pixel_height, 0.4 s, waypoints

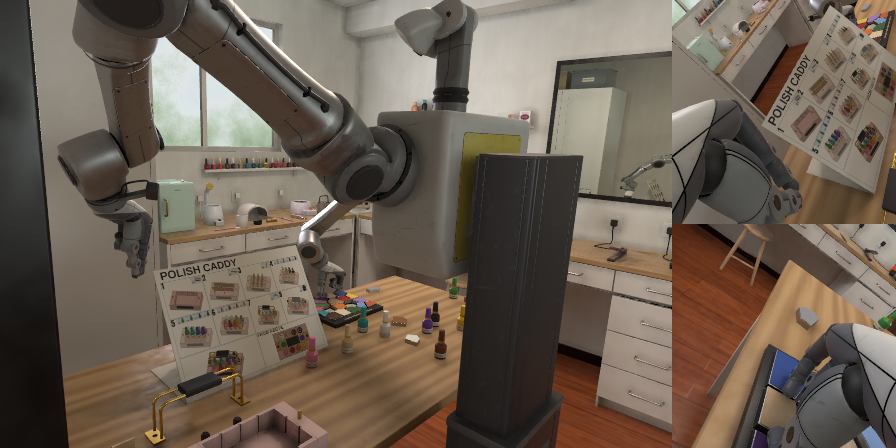R 0 554 1516, 1 100 3, 79 -2 61, 19, tips 16 26 122, 17 74 124, 7 48 68, -12 47 60. L -356 249 791, 0 100 3, 6 3 -100, 0, tips 17 -41 133, 20 -54 135, 7 -47 74, -11 -44 65. Base. Camera 579, 1 19 98, 100 -3 0

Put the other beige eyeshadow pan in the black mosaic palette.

R330295024500500500503t500498500i500501500m500500500r500499500 L137267330t501496499i500497500m500500500r500500500 B500500500
